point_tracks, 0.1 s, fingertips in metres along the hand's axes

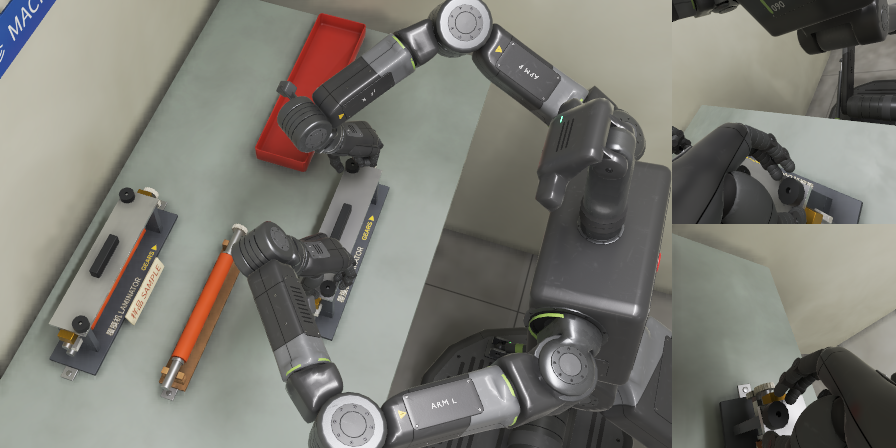R 29 -117 1633, -1 52 86, 87 -42 26, 35, tips 15 22 125, 23 72 125, 6 72 126, -10 40 66, -22 39 60. L -14 107 1495, -1 51 86, -86 43 -27, 35, tips 15 -22 124, 24 -71 125, 6 -72 125, -10 -41 66, -21 -39 59. Base. Camera 1456, 1 -52 -85
0: (352.7, 120.6, 1.530)
1: (338.0, 166.1, 1.626)
2: (363.4, 154.4, 1.640)
3 thumb: (0.015, 0.022, 0.125)
4 index: (0.023, 0.072, 0.125)
5 middle: (0.006, 0.072, 0.126)
6 ring: (-0.010, 0.040, 0.066)
7 little: (-0.022, 0.039, 0.060)
10: (326.8, 251.6, 1.392)
11: (312.6, 293.0, 1.487)
12: (340.5, 278.7, 1.502)
13 thumb: (0.015, -0.022, 0.124)
14 index: (0.024, -0.071, 0.125)
15 middle: (0.006, -0.072, 0.125)
16 ring: (-0.010, -0.041, 0.066)
17 little: (-0.021, -0.039, 0.059)
base: (0.000, 0.000, 0.000)

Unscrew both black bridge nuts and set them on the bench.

0: (353.4, 120.1, 1.531)
1: (336.9, 160.1, 1.633)
2: (366.2, 160.0, 1.634)
6 ring: (-0.010, 0.041, 0.066)
10: (326.7, 251.2, 1.393)
11: (310.1, 285.9, 1.495)
12: (342.5, 285.8, 1.496)
13 thumb: (0.015, -0.021, 0.124)
16 ring: (-0.010, -0.040, 0.065)
